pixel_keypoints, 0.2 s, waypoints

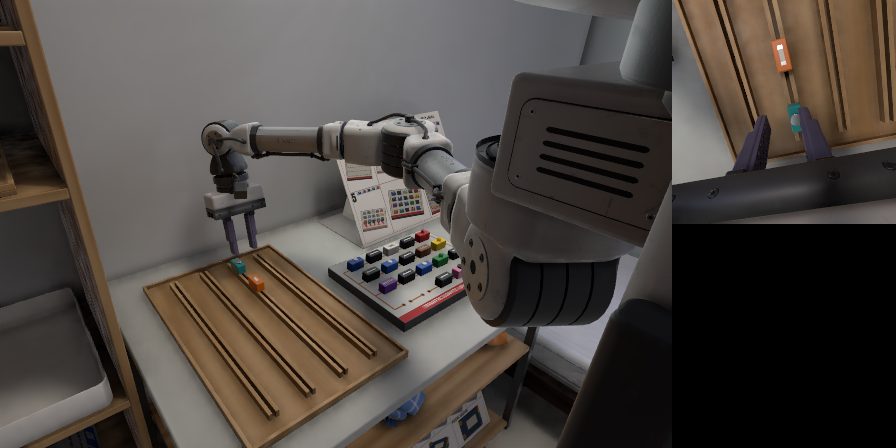R -195 45 881, 11 95 30, -79 27 -55, 32. Base. Camera 522, 2 -89 -45

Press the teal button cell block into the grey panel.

R391457510411534510389544510 B500500500
